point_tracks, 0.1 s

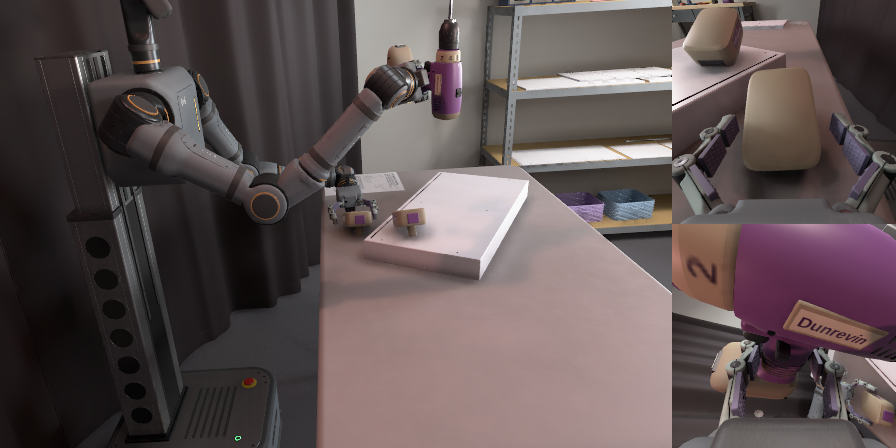R 194 -327 1168, 44 -30 85, 28 94 18, 48. L 57 -14 1504, 13 60 -79, -99 12 -8, 106. Camera 1357, -6 -92 -39
0: (403.3, 82.7, 1.066)
1: (416.8, 64.3, 1.162)
2: (424.2, 94.0, 1.174)
10: (348.2, 195.4, 1.599)
11: (333.2, 220.8, 1.499)
12: (375.7, 215.7, 1.509)

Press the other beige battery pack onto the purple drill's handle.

0: (402.6, 81.2, 1.065)
1: (417.0, 66.5, 1.162)
2: (423.0, 89.7, 1.172)
10: (348.1, 190.6, 1.602)
11: (333.1, 215.6, 1.502)
12: (375.5, 210.5, 1.512)
